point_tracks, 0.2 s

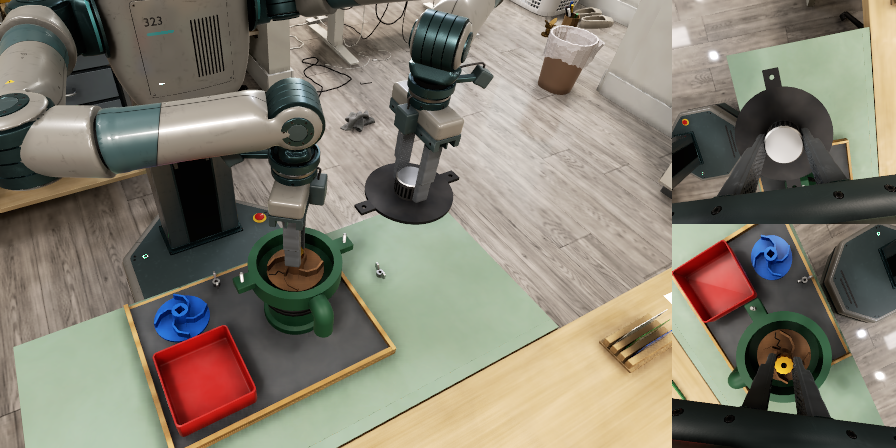R -66 43 809, -5 70 72, 13 -71 70, 27. L 129 -71 870, -5 69 72, 44 66 -61, 54. Base. Camera 781, 5 -70 -72
0: (293.5, 195.2, 0.723)
1: (291.1, 260.9, 0.793)
2: (296.6, 239.3, 0.825)
10: (421.6, 124.1, 0.784)
11: (420.9, 195.2, 0.848)
12: (398.3, 169.3, 0.892)
base: (0.000, 0.000, 0.000)

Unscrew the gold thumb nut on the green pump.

0: (293.9, 194.8, 0.722)
1: (290.5, 263.9, 0.787)
2: (297.6, 235.8, 0.829)
10: (421.6, 123.8, 0.784)
11: (419.5, 193.0, 0.851)
12: (399.8, 170.6, 0.889)
